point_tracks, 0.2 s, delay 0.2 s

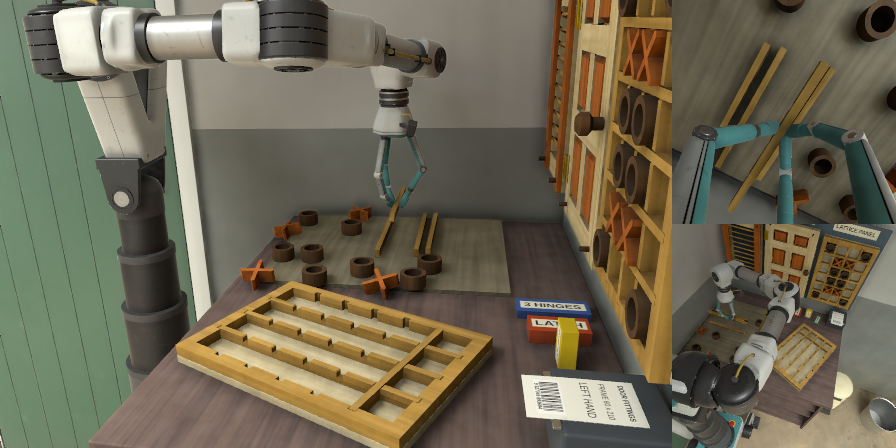R 124 -45 1247, 4 95 32, -98 -2 20, 5, tips 0 -13 199, 5 5 198, -5 5 197. Base. Camera 458, -4 -95 -32
0: (393.4, 145.4, 1.209)
1: (400.0, 201.7, 1.245)
2: (388.1, 201.6, 1.250)
3: (0.000, -0.013, 0.199)
4: (0.005, 0.005, 0.198)
5: (-0.005, 0.005, 0.197)
base: (0.000, 0.000, 0.000)

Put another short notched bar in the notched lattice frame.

0: (389.3, 140.7, 1.149)
1: (395.7, 199.9, 1.185)
2: (385.8, 199.8, 1.190)
3: (0.000, -0.002, 0.196)
4: (-0.004, -0.002, 0.194)
5: (0.002, -0.001, 0.194)
